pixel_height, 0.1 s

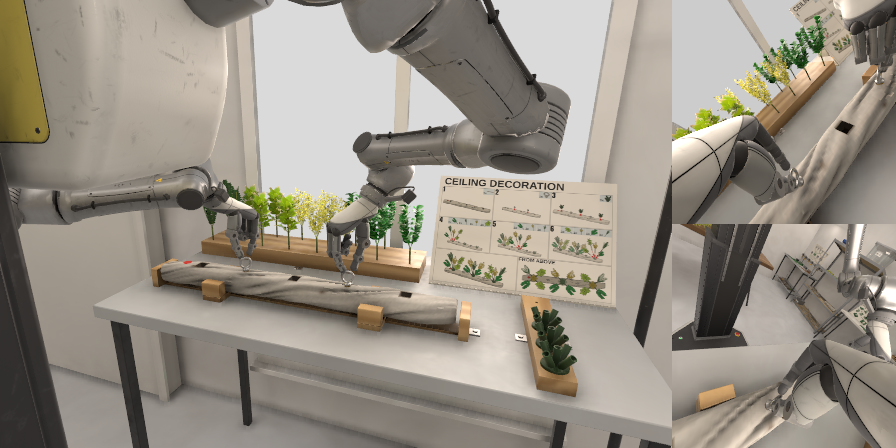R 26 325 806, 0 100 1, -94 0 -33, 2, tips 16 38 134, 17 63 136, 7 47 80, -11 43 71. L -220 322 894, 0 100 -1, -60 -1 -80, 2, tips 16 -37 134, 17 -64 135, 7 -47 80, -11 -44 72. Base. Camera 397, 0 27 96, 100 0 0

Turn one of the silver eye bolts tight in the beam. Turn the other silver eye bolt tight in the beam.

R347264072499444500501t500500501i499500500m500500499r500500500 L244250073501443501500t500500500i500500500m500500501r500500500 B500500500
